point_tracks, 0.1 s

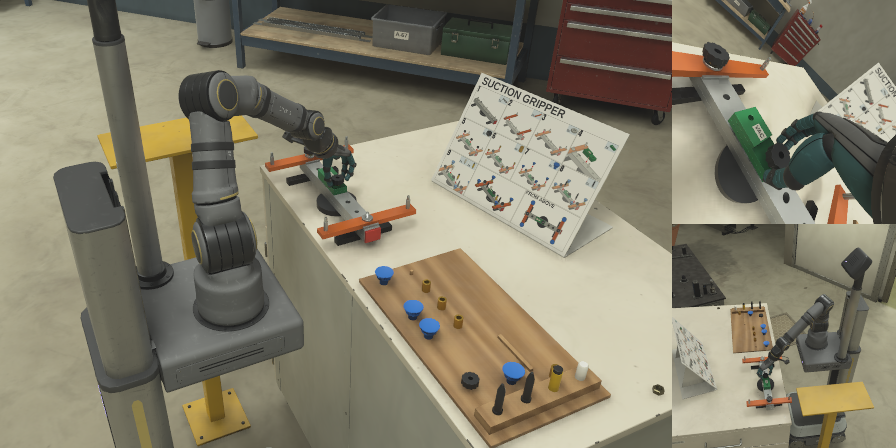R 4 -109 1732, -1 82 57, 73 -39 56, 37, tips 11 14 104, 20 64 105, 5 64 106. Base. Camera 1885, 1 -82 -57
0: (336.9, 133.7, 1.664)
1: (327.9, 182.1, 1.716)
2: (345.1, 173.7, 1.748)
3: (0.011, 0.014, 0.104)
4: (0.020, 0.064, 0.105)
5: (0.005, 0.064, 0.106)
base: (0.000, 0.000, 0.000)

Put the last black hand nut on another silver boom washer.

0: (336.9, 132.7, 1.662)
1: (328.0, 181.0, 1.715)
2: (345.0, 172.8, 1.747)
3: (0.013, 0.014, 0.104)
4: (0.020, 0.063, 0.105)
